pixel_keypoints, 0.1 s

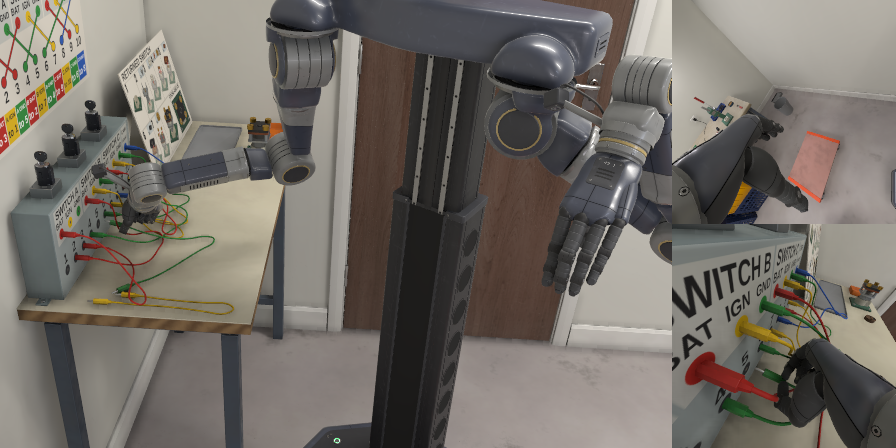R -482 11 1634, -45 76 47, 4 -50 86, 0, tips 17 36 106, 19 53 108, 6 44 65, -10 42 58, -22 41 53. L 297 44 910, -5 86 50, 58 -39 72, 96, tips 15 12 123, 21 -106 124, 4 -106 125, -13 -107 122, -28 -104 102. Base. Camera 885, 5 -86 -50

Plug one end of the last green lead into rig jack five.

R307445500t500503498i500497498m500501501r500500501l500500501 L752424500 B500500500
